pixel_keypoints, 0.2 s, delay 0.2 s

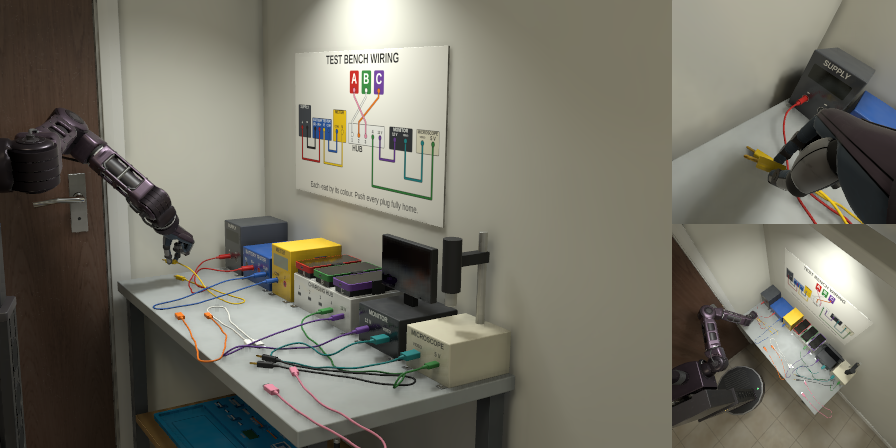R -414 89 1956, -23 89 38, 66 -15 74, 0, tips 11 29 104, 14 48 106, 5 37 54, -8 35 48, -18 34 44. Base. Camera 523, 0 -98 -19

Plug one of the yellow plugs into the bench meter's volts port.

R344451483336516489341515485t504515495i502485494m500501499r499502498l500500500 B500500500
